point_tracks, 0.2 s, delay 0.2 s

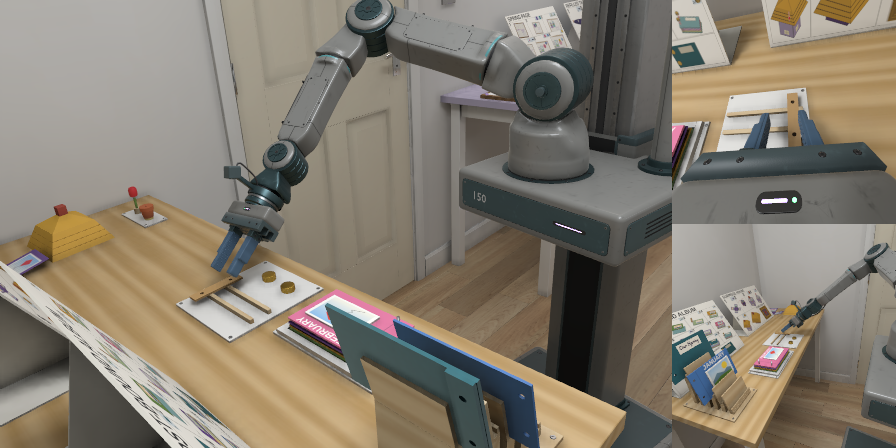R -195 75 997, -45 85 -28, -71 -14 69, 40. Base. Camera 515, -9 -91 -41
0: (258.3, 208.6, 1.031)
1: (235.3, 268.8, 0.977)
2: (216.0, 262.2, 1.018)
base: (0.000, 0.000, 0.000)

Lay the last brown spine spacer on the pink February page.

0: (259.7, 211.4, 1.037)
1: (230.4, 269.6, 0.985)
2: (212.1, 259.8, 1.026)
